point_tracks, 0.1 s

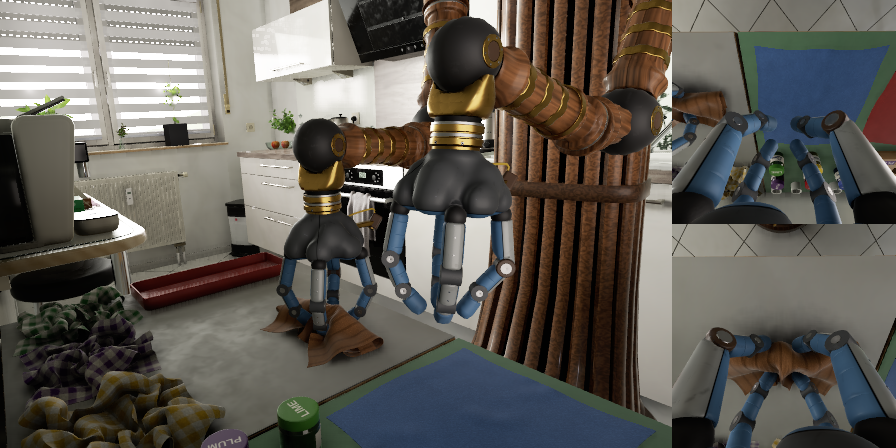R -12 154 765, 5 97 22, -15 22 -96, 53, tips 0 -38 178, 32 -3 176, -4 35 177, -34 6 177. L 127 92 549, -5 99 14, 99 7 -14, 34, tips 0 27 179, 27 0 179, 0 -27 179, -26 0 179. Base. Camera 1100, -5 -97 -22
0: (324.0, 245.9, 0.739)
1: (331.3, 306.4, 0.800)
2: (324.2, 324.7, 0.730)
3: (0.000, -0.038, 0.178)
4: (0.032, -0.003, 0.176)
5: (-0.004, 0.035, 0.177)
6: (-0.034, 0.006, 0.177)
10: (449.8, 200.5, 0.532)
11: (463.8, 302.3, 0.545)
12: (418.1, 297.9, 0.552)
13: (0.000, 0.027, 0.179)
14: (0.027, 0.000, 0.179)
15: (0.000, -0.027, 0.179)
16: (-0.026, 0.000, 0.179)
base: (0.000, 0.000, 0.000)

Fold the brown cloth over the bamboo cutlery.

0: (323.7, 243.6, 0.737)
1: (330.5, 306.3, 0.790)
2: (325.1, 320.0, 0.737)
3: (0.000, -0.029, 0.175)
4: (0.023, 0.000, 0.173)
5: (0.000, 0.025, 0.173)
6: (-0.024, 0.000, 0.173)
10: (449.7, 200.5, 0.532)
11: (463.9, 302.4, 0.545)
12: (417.9, 298.0, 0.552)
14: (0.028, 0.000, 0.179)
16: (-0.027, 0.000, 0.179)
